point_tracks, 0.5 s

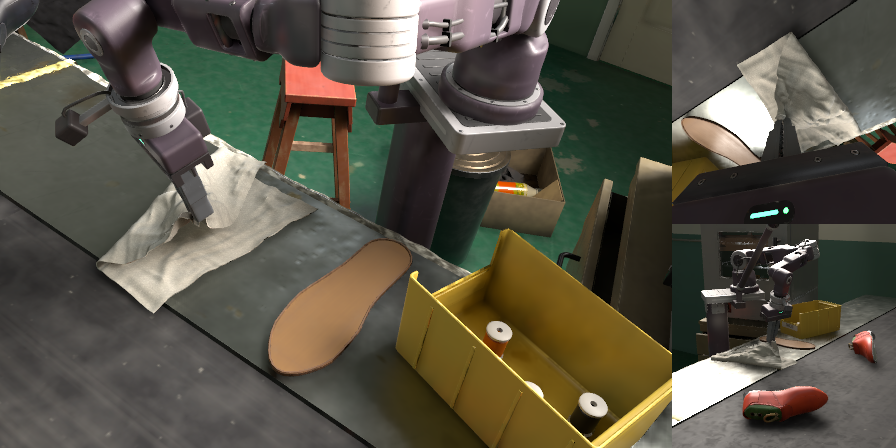R -165 -21 804, 15 61 78, -60 -57 56, 2. Camera 1380, 11 -76 -64
0: (163.0, 133.5, 0.711)
1: (202.1, 210.3, 0.798)
2: (193.0, 200.1, 0.810)

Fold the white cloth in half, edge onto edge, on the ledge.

0: (155.1, 144.4, 0.692)
1: (192.3, 229.9, 0.770)
2: (186.9, 216.8, 0.787)
